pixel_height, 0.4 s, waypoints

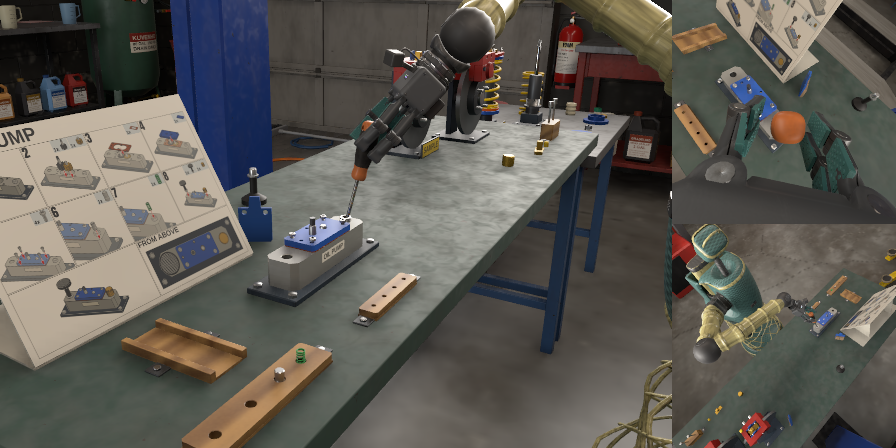R 56 257 1064, -67 74 -7, -9 1 100, 58. Camera 453, 0 36 93, 100 0 0

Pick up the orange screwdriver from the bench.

R368140197504500465500
